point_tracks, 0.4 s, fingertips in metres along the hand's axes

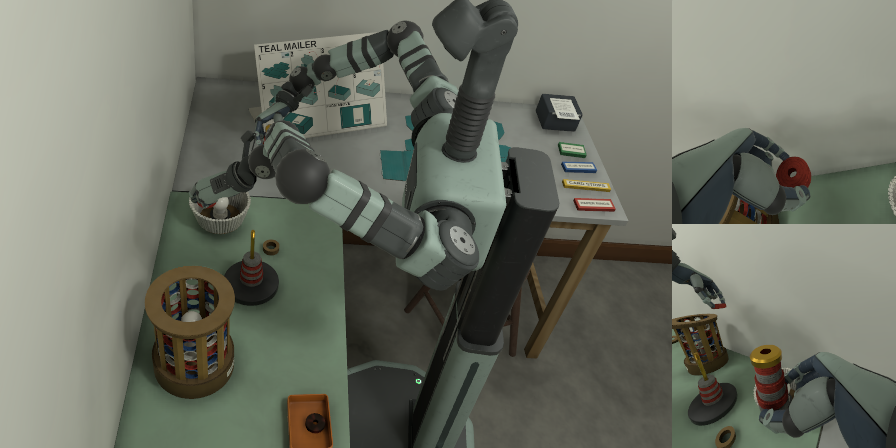R -173 -206 1792, 5 100 -7, -98 4 -20, 21, tips 12 16 105, 13 61 105, 5 37 53, -8 36 47. L -283 -58 1515, -29 32 90, 90 -23 37, 24, tips 13 -14 104, 13 -65 105, 5 -38 53, -8 -36 48. Base. Camera 1368, 11 -70 -70
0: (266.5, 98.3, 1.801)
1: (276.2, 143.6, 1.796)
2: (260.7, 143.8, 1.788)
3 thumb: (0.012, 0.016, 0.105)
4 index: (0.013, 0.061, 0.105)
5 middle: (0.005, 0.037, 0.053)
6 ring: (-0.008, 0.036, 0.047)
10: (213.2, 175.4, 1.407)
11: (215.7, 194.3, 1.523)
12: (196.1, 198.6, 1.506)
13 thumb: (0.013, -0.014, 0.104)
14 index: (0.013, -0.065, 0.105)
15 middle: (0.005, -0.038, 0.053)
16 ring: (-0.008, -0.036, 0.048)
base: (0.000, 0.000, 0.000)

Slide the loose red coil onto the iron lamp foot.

0: (266.6, 98.1, 1.801)
1: (273.5, 143.5, 1.795)
2: (263.7, 143.6, 1.790)
3 thumb: (0.014, 0.030, 0.102)
4 index: (0.014, 0.048, 0.102)
5 middle: (0.005, 0.038, 0.053)
10: (213.2, 175.1, 1.407)
11: (212.4, 194.7, 1.521)
12: (199.6, 197.5, 1.510)
13 thumb: (0.014, -0.026, 0.102)
14 index: (0.014, -0.053, 0.103)
15 middle: (0.005, -0.038, 0.052)
16 ring: (-0.008, -0.035, 0.048)
base: (0.000, 0.002, 0.010)
